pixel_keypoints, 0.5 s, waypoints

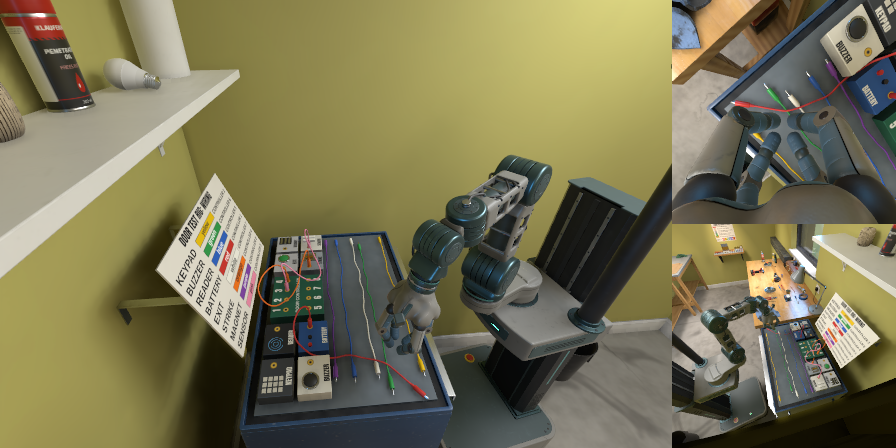R 141 263 688, -19 87 45, -19 -48 86, 20, tips 0 -19 157, 19 0 157, 0 19 157, -19 0 157. Base. Camera 1676, -1 -83 -55

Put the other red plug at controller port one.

R598659463591725480586696488t500501500i500500500m500500500r500500500
